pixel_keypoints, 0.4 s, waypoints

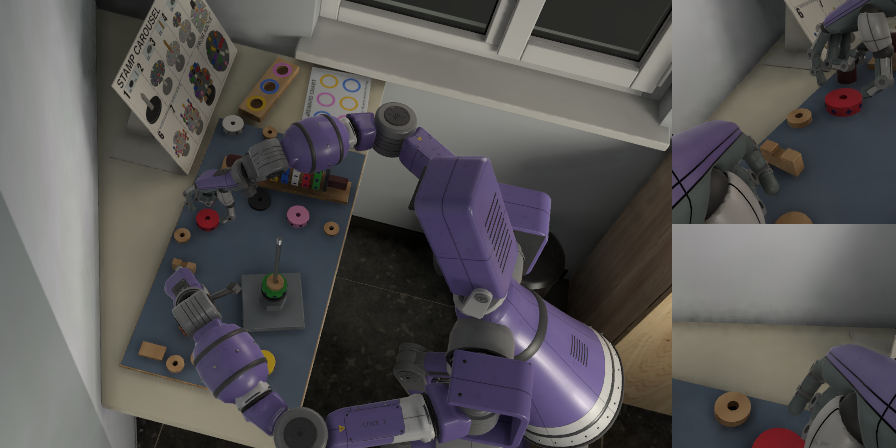R -286 -20 1748, -24 75 61, -92 -38 11, 39, tips 15 10 114, 15 84 116, 6 44 74, -10 40 66. L -286 146 1656, 14 32 94, 67 67 -32, 27, tips 16 -18 107, 16 -75 108, 6 -44 74, -10 -40 66. Base. Camera 1539, 12 -53 -84

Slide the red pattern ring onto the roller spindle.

R380432512382501512362487511t500501498i500498498m500500500r500500500 L346581500372615499357588501t500500501i500501500m500500500r500500500 B500500500
